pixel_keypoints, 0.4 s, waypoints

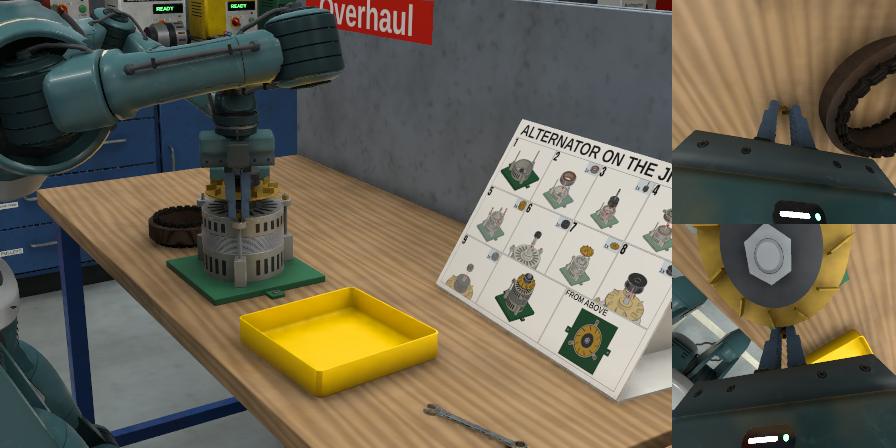R -151 -23 1376, -1 95 31, 99 -4 15, 9. L -183 1 1713, -1 95 31, -100 2 -10, 18. Base. Camera 547, 1 -95 -31

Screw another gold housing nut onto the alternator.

R400368501396481502409481501 L404409500 B500500500
